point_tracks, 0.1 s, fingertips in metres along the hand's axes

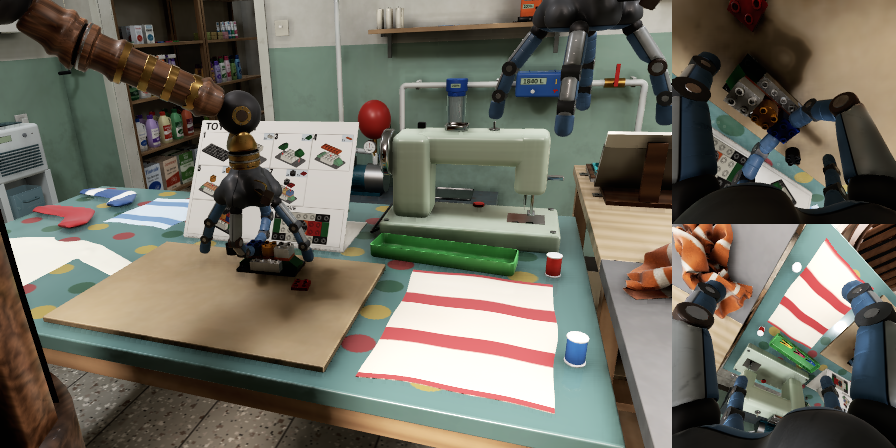R 341 -162 737, 5 94 35, -87 -13 48, 195, tips 0 -110 179, 109 0 179, 0 109 179, -109 0 179. L -167 56 1065, 5 93 35, -29 35 -89, 26, tips 0 23 161, 116 0 177, 0 -23 160, -116 0 177. Camera 1225, -5 -94 -35
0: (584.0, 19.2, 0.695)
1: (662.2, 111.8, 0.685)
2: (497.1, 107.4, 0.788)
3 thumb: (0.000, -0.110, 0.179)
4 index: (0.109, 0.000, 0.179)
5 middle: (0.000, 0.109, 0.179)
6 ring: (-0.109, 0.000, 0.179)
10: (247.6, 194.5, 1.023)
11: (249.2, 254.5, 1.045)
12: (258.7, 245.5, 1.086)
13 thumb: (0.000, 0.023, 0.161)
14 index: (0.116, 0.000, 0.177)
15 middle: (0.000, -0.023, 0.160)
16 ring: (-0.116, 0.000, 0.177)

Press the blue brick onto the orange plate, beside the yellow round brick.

0: (583.9, 19.1, 0.696)
1: (662.0, 111.7, 0.686)
2: (497.0, 107.3, 0.789)
10: (247.8, 194.5, 1.023)
11: (249.3, 254.5, 1.045)
12: (258.9, 245.5, 1.087)
13 thumb: (0.000, 0.024, 0.161)
15 middle: (0.000, -0.024, 0.160)
